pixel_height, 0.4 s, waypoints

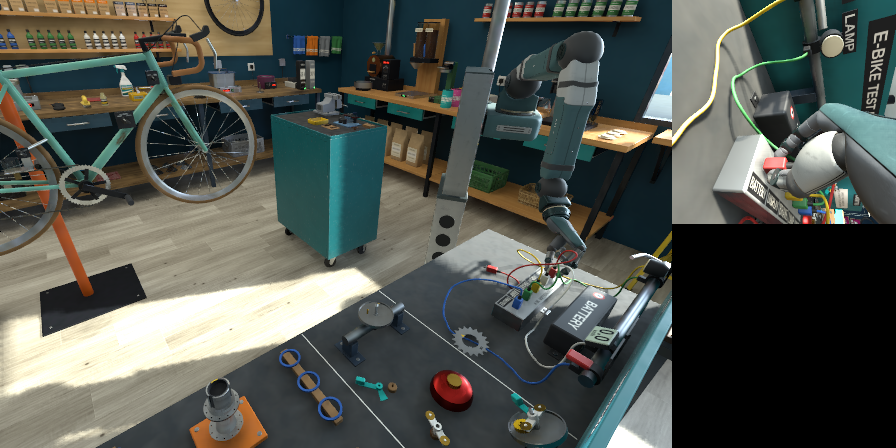R 593 536 727, -46 82 -35, 44 -14 -89, 5, tips 13 35 124, 18 63 126, 7 45 63. Base. Camera 597, 1 49 87, 100 -2 0

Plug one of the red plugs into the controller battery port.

R555265075503486517512t501491500i497505500m500499506 B500500500
